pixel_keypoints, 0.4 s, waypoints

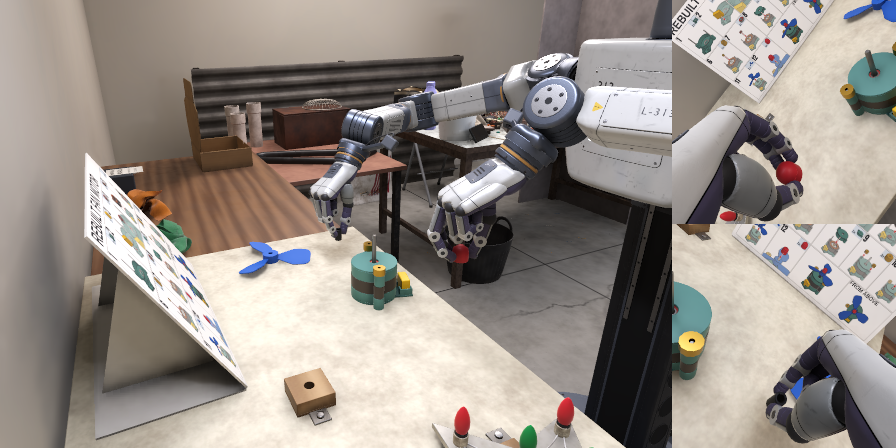R 3 12 991, 10 96 27, -79 24 -57, 2, tips 15 33 124, 16 56 125, 6 44 65, -10 41 58, -21 40 52. L 181 37 689, 2 92 38, 100 -3 1, 17, tips 15 -31 124, 24 -63 125, 6 -63 125, -10 -43 56, -22 -42 51. Base. Camera 462, -2 -92 -38

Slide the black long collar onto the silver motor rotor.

R513391395521484398515487401t502509497i502492497m500501499r500502498l500501499 L630417500631537500616537500t501491498i499505498m500505498r500500500l501500501 B500500500
